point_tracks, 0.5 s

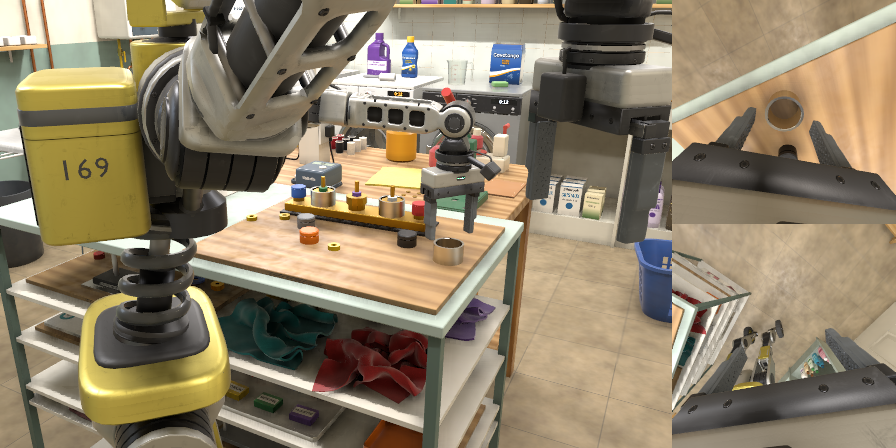R 214 -17 537, 0 94 34, 33 32 -89, 110. L 215 10 1165, 0 94 34, -91 15 -39, 76. Base. Camera 482, 0 -94 -34
0: (599.1, 62.2, 0.496)
1: (533.9, 183.9, 0.595)
2: (636.1, 228.0, 0.479)
10: (452.6, 166.9, 1.123)
11: (427.3, 232.3, 1.146)
12: (469.5, 224.7, 1.183)
base: (0.000, 0.000, 0.000)

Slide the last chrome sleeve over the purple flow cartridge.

0: (599.1, 62.0, 0.496)
1: (533.9, 183.7, 0.595)
2: (636.1, 227.8, 0.479)
10: (451.2, 183.7, 1.134)
11: (426.1, 248.1, 1.156)
12: (467.9, 240.1, 1.194)
